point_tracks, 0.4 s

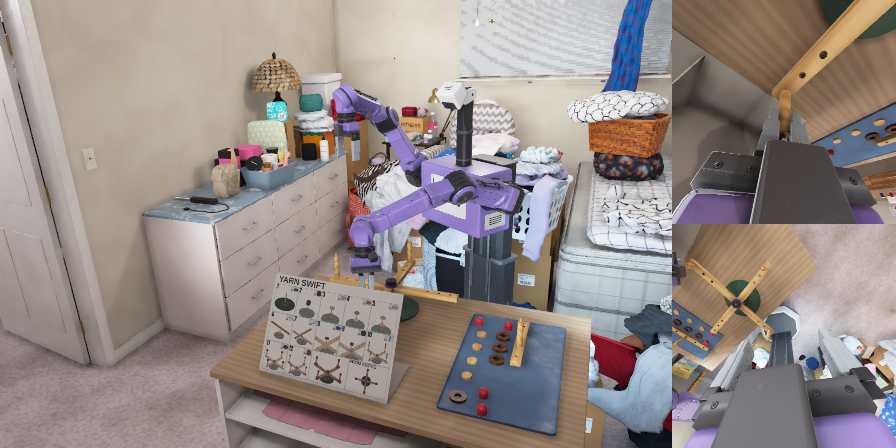R 45 -253 1935, 6 94 34, -52 -27 81, 94. L 101 223 1695, 7 99 10, 100 -7 5, 17. Base. Camera 1770, -6 -94 -34
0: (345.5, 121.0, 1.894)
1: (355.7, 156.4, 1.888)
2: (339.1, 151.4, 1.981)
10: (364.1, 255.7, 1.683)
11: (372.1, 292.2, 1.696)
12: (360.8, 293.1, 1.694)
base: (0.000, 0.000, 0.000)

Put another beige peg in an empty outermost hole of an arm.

0: (345.4, 121.1, 1.893)
1: (355.6, 156.5, 1.888)
2: (339.0, 151.5, 1.981)
10: (364.4, 260.1, 1.688)
11: (371.0, 296.5, 1.700)
12: (362.7, 297.2, 1.699)
